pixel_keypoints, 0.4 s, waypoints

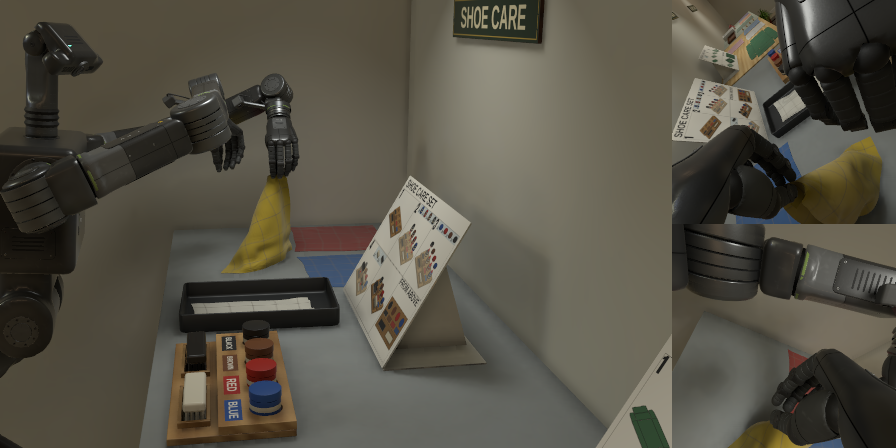R -286 -145 1932, 1 96 28, 20 -28 94, 3, tips 15 38 125, 21 55 125, 4 56 125, -13 56 122, -28 58 109. L -152 -130 1962, 0 97 23, -14 -23 96, 1, tips 15 -40 124, 21 -55 125, 4 -57 126, -12 -51 122, -28 -53 109. Base. Camera 602, 0 -97 -25

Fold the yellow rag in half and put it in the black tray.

R376339500377413498380410502t501500500i500500500m500500500r500500500l500499500 L432350501433421499433422503t500499499i500502500m500500500r500500500l500500500 B508502493
